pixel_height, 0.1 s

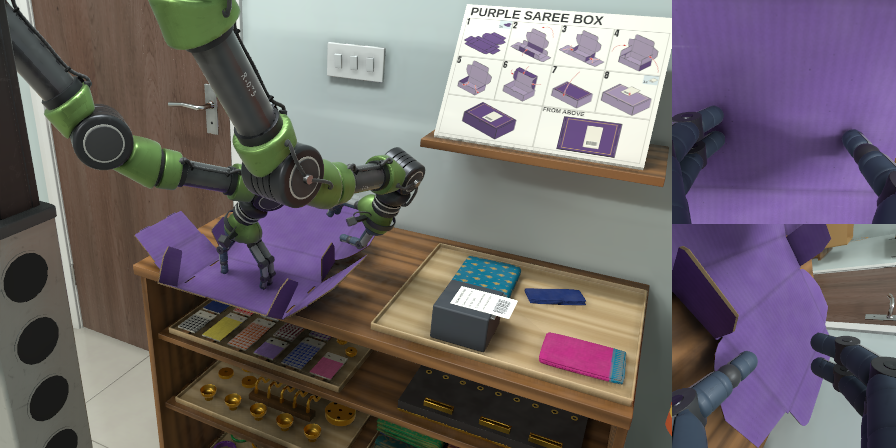R 25 590 1327, -63 49 60, -36 -87 33, 44, tips 0 -31 145, 12 30 147, -12 30 147. L -189 697 1276, 1 100 0, -87 1 50, 100, tips 0 59 146, 12 -58 147, -12 -58 146. Base. Camera 715, 1 41 91, 100 -3 0

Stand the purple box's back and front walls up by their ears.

R328226106501505502501t500500500i500500500m500500500 L243277008500500500501t500500499i500498500m500500500 B500500500
